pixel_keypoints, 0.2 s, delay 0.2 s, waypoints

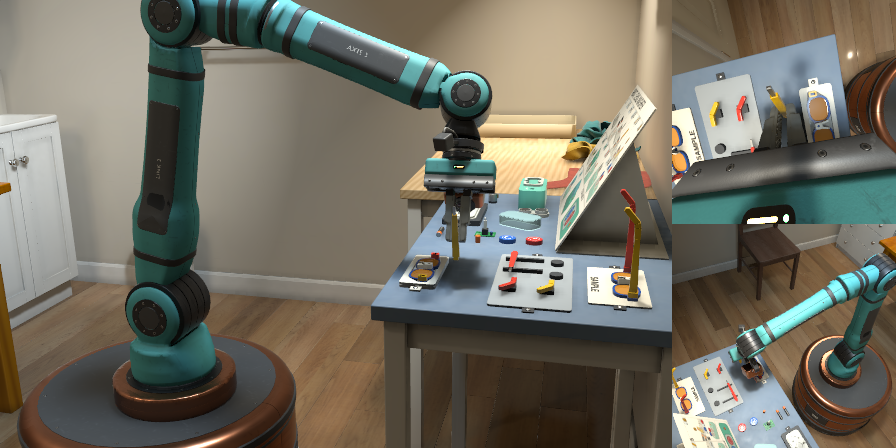R 194 17 1203, -9 99 -13, -96 -5 29, 9. Camera 432, -3 -96 -27

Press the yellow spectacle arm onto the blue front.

R599428530597525504584523502
